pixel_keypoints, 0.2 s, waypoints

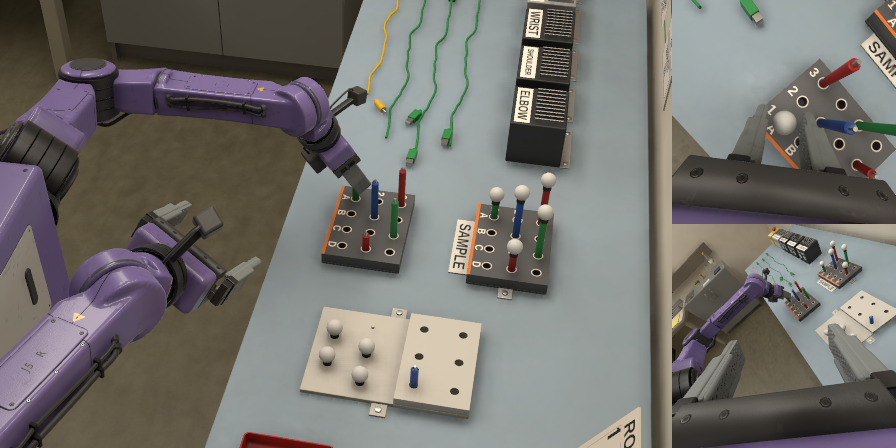R -140 20 1233, 34 -24 91, 78 61 -13, 94. L 32 -81 1836, 43 49 76, 47 60 -65, 36. Camera 1264, 0 -73 -68

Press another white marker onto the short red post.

R327569500 L487354489525427490510399490
